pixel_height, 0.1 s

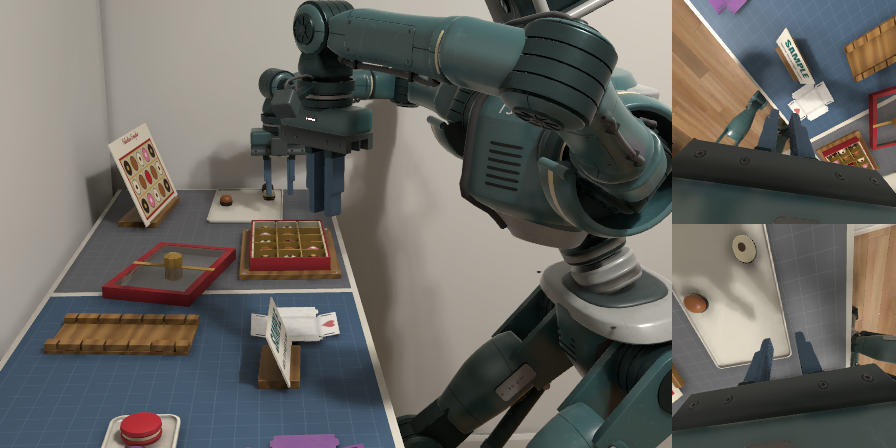R -107 408 1555, 1 100 1, 100 -1 9, 32. L -9 262 928, 1 100 0, -72 1 70, 16. Base. Camera 467, 1 30 96, 100 -2 0

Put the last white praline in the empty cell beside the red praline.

R274181059501500500500 L324203205 B500500500
